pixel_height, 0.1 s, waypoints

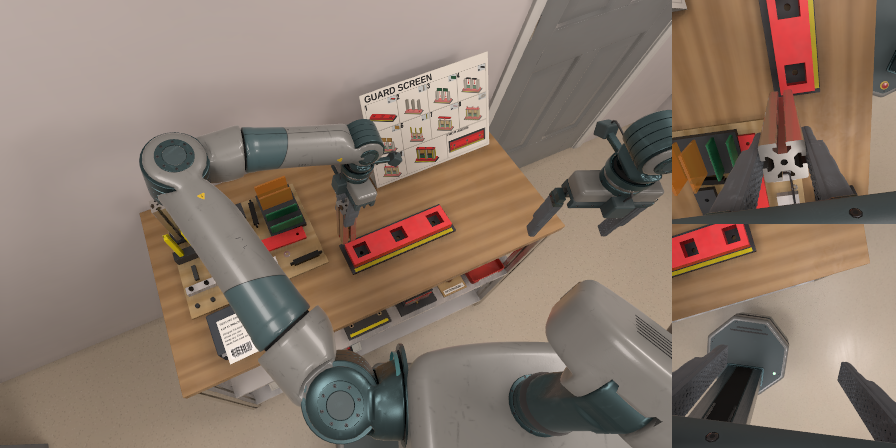R 435 706 353, 0 100 0, 100 0 -1, 128. L -3 862 479, -14 99 -6, 41 1 -91, 40. Base. Camera 1084, -3 89 46, 100 3 0

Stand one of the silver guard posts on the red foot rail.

R567228379499500501500 L360222197500500499490 B500499499
